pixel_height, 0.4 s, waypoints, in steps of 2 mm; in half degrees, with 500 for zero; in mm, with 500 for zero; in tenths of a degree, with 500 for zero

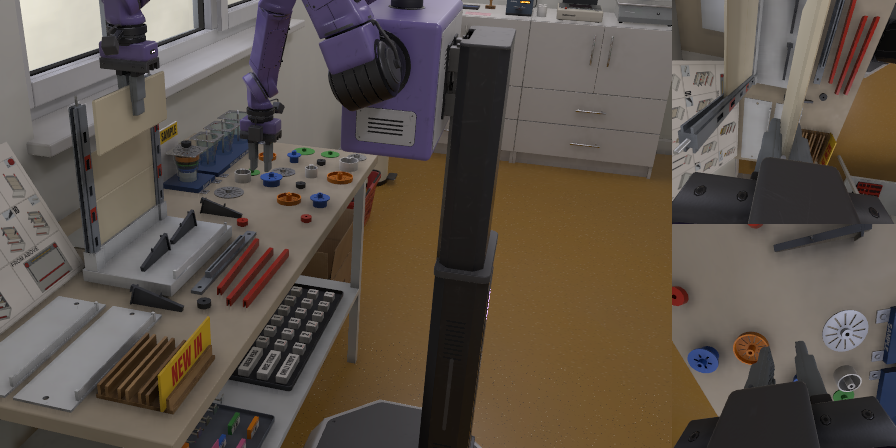R -172 658 1806, 0 100 1, -96 -1 26, 27. L -367 389 1364, 0 100 0, 96 0 -27, 10. Base. Camera 1521, 1 41 91, 100 -3 0

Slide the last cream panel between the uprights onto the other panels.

R260164432 L115048606500501500490 B500500500
